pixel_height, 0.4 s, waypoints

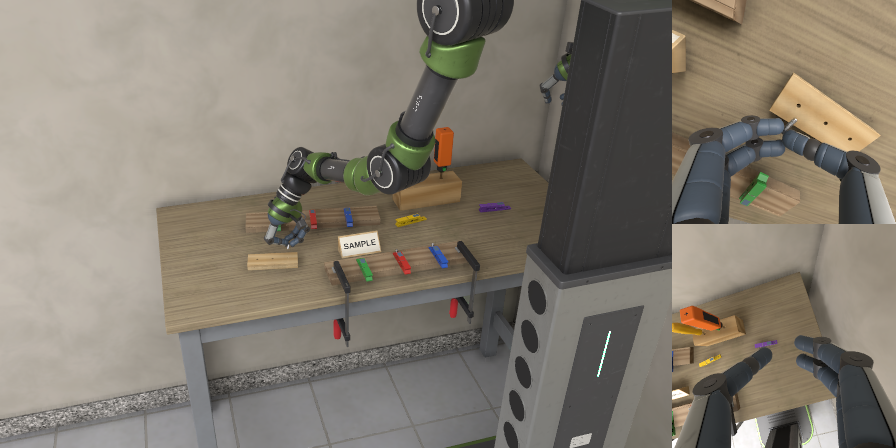R 571 677 1676, -8 87 49, 100 6 6, 25, tips 0 -22 145, 12 20 146, -12 21 146. L -135 997 1479, 2 99 11, -85 7 -53, 0, tips 0 7 129, 12 -9 131, -12 -5 129. Base. Camera 1038, 0 53 85, 100 1 0

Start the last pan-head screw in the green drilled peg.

R556098361500500500501t500500500i500499500m500500500 L286244044537500495500t500498499i500505497m500500500 B500500500
